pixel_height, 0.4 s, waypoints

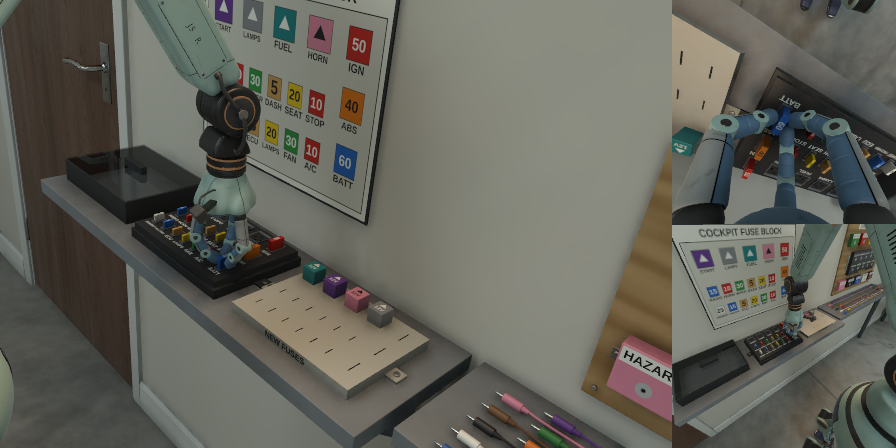R -130 503 865, 0 100 0, -70 0 71, 11, tips 0 -17 145, 9 9 145, -8 9 144. Base. Camera 552, 5 44 90, 99 -11 0

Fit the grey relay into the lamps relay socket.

R223244071500500500537t500479502i523510502m476510502 B500500500
